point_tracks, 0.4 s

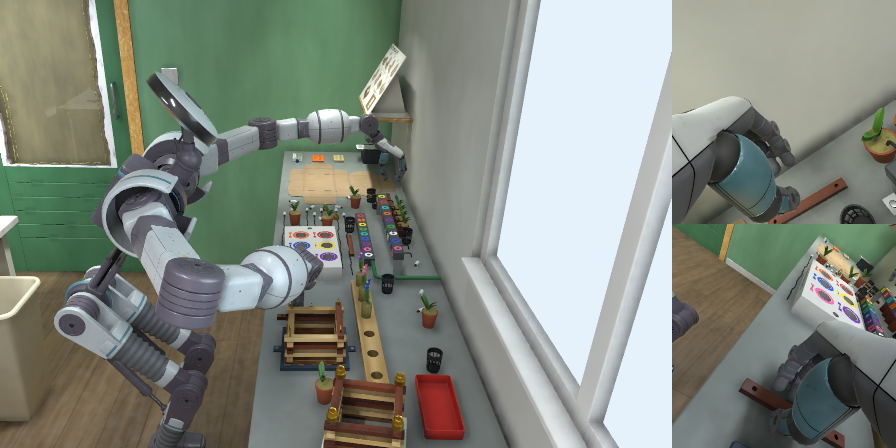R -118 263 1692, -3 91 42, -3 -42 91, 21, tips 21 37 153, 34 80 154, 9 77 154. L 240 -206 2465, -3 91 42, -100 -3 -1, 27, tips 21 -34 153, 34 -81 155, 9 -81 155. Base. Camera 976, 3 -91 -42
0: (295.2, 276.4, 1.642)
1: (295.0, 315.4, 1.673)
2: (295.4, 307.6, 1.710)
3: (0.021, 0.037, 0.153)
4: (0.034, 0.080, 0.154)
5: (0.009, 0.077, 0.154)
10: (392.4, 148.8, 2.415)
11: (385.0, 175.3, 2.465)
12: (395.8, 175.6, 2.466)
13: (0.021, -0.034, 0.153)
14: (0.034, -0.081, 0.155)
15: (0.009, -0.081, 0.155)
base: (0.000, 0.000, 0.000)

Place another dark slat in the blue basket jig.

0: (295.3, 276.8, 1.642)
1: (295.1, 313.7, 1.683)
2: (295.3, 309.9, 1.701)
3: (0.021, 0.044, 0.153)
4: (0.034, 0.075, 0.154)
5: (0.009, 0.069, 0.154)
10: (392.5, 148.9, 2.415)
11: (385.1, 175.3, 2.465)
12: (395.9, 175.7, 2.465)
14: (0.034, -0.082, 0.155)
